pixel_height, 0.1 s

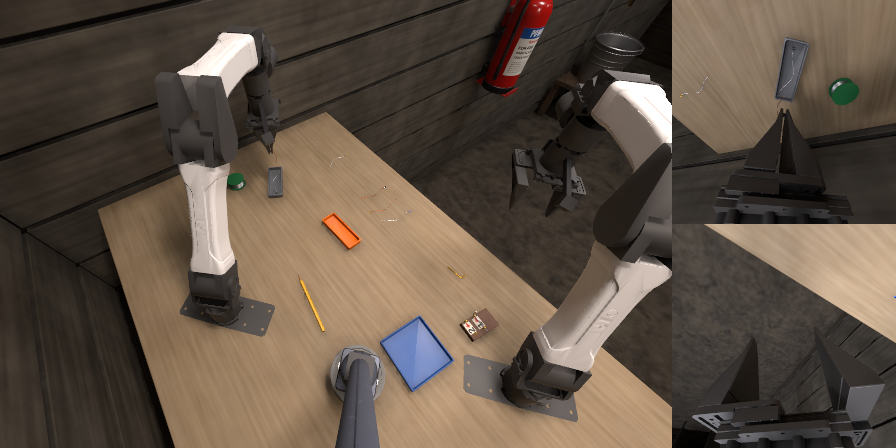R 425 507 396, -5 100 0, -97 -5 24, 75. L -172 520 602, 0 100 7, -99 1 -12, 4. Head 14 55. Camera 635, 0 82 57, 100 0 0

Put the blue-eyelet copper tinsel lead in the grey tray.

R530207128 L268151106499499500498
